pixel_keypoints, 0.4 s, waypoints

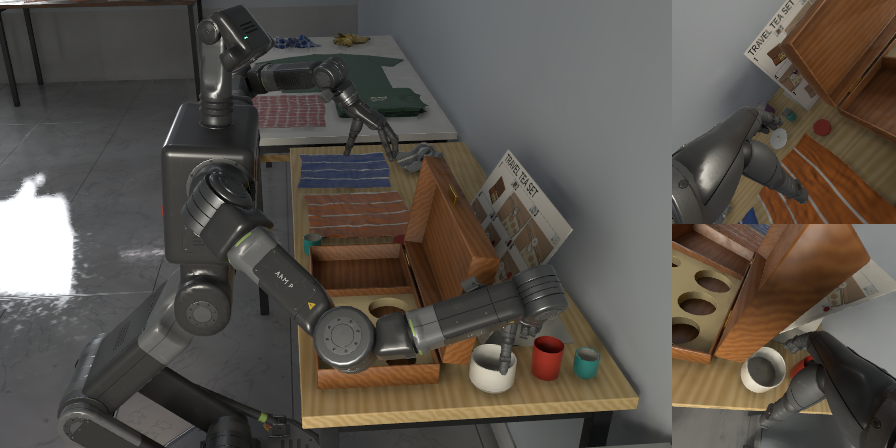R 303 219 1259, -9 86 51, 24 -48 85, 96, tips 15 -12 123, 23 106 124, 6 106 125, -10 40 66, -21 39 60. L 85 -178 1785, 1 89 45, -96 -12 26, 96, tips 15 12 123, 21 -106 124, 4 -106 125, -13 -107 122, -28 -104 102. Base. Camera 870, -1 -89 -45

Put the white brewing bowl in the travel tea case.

R673604532658713531661655529t500500500i500500500m500500500r499500501l500500500 L533326500510391499554398500 B500500500
